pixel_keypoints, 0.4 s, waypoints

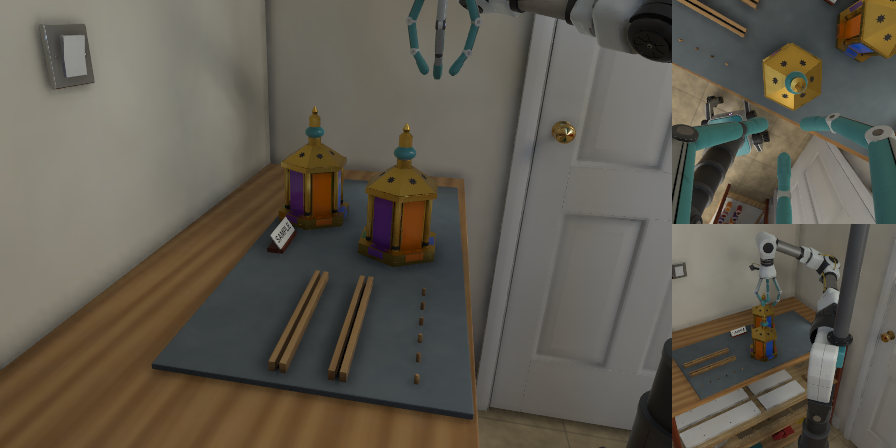R 177 -267 857, 0 90 44, 23 -43 87, 40, tips 0 -26 200, 23 13 199, -23 13 200. Base. Camera 441, 2 -92 -38

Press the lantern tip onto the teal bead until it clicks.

done
